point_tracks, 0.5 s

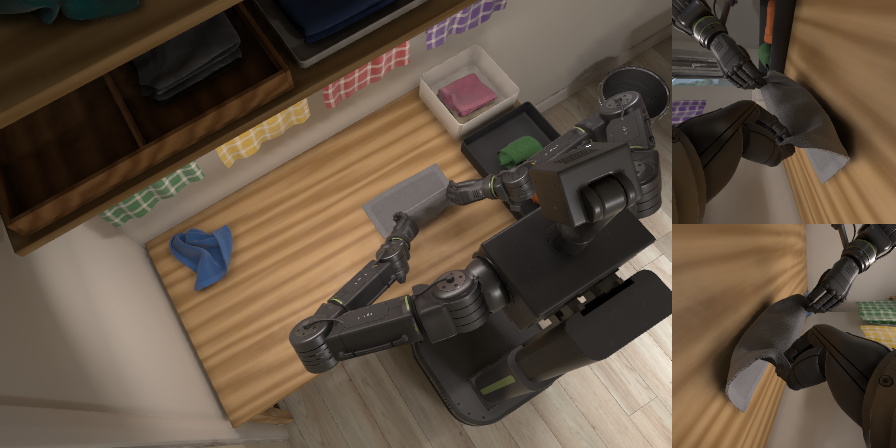R 336 -91 1486, -22 -26 94, -89 46 -9, 0, tips 14 40 100, 13 54 106, 3 50 106, -11 44 102, -23 46 92. L 170 8 1464, -30 -22 93, -82 56 -13, 3, tips 14 -35 103, 17 -50 105, 4 -51 106, -10 -45 103, -23 -45 92. Base. Camera 2288, -10 -36 -93
0: (476.0, 199.9, 1.373)
1: (458.7, 188.8, 1.487)
2: (452.5, 192.0, 1.485)
3: (0.014, 0.040, 0.100)
4: (0.013, 0.054, 0.106)
5: (0.003, 0.050, 0.106)
6: (-0.011, 0.044, 0.102)
7: (-0.023, 0.046, 0.092)
10: (416.0, 236.5, 1.352)
11: (393.5, 228.3, 1.462)
12: (400.1, 223.7, 1.465)
13: (0.014, -0.035, 0.103)
14: (0.017, -0.050, 0.105)
15: (0.004, -0.051, 0.106)
16: (-0.010, -0.045, 0.103)
17: (-0.023, -0.045, 0.092)
base: (0.000, 0.000, 0.000)

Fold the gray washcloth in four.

0: (464.4, 183.2, 1.403)
1: (450.0, 182.0, 1.522)
2: (444.0, 185.0, 1.520)
3: (0.017, 0.060, 0.088)
4: (0.016, 0.032, 0.097)
5: (0.004, 0.040, 0.101)
6: (-0.011, 0.045, 0.102)
10: (399.7, 220.0, 1.382)
11: (385.7, 219.1, 1.499)
12: (391.6, 215.2, 1.501)
13: (0.014, -0.045, 0.099)
14: (0.017, -0.042, 0.102)
15: (0.003, -0.046, 0.103)
16: (-0.010, -0.044, 0.103)
